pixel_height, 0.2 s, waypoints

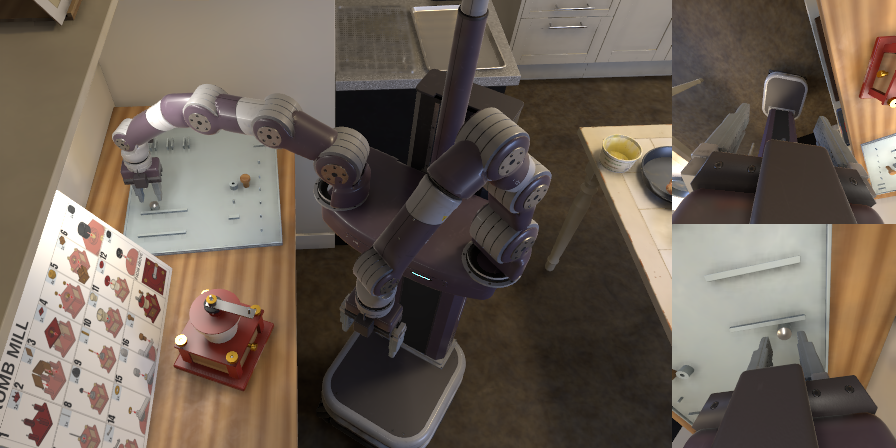R -507 1226 1075, -1 100 0, -99 -1 -12, 38. L 71 1038 549, 0 100 0, -84 0 54, 94. Base. Camera 1292, 0 78 62, 100 0 0

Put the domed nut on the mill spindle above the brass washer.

R151196055500501500500 L370335254 B500500500
